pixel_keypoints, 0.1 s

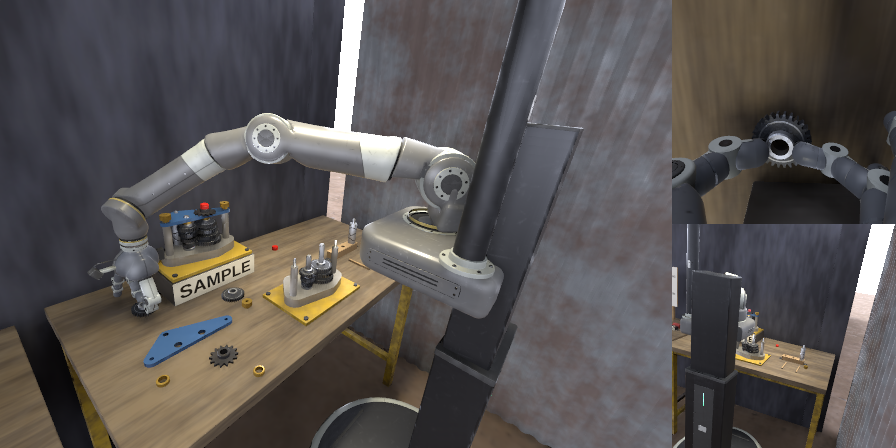R -529 220 833, -10 92 37, -78 -31 55, 20, tips 0 -26 158, 30 103 172, 0 18 160, -30 102 173. Base. Camera 589, 9 -92 -37

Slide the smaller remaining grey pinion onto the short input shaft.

R304544469312605476308600467t500512494i500495503m500481490r500496502 B500500500
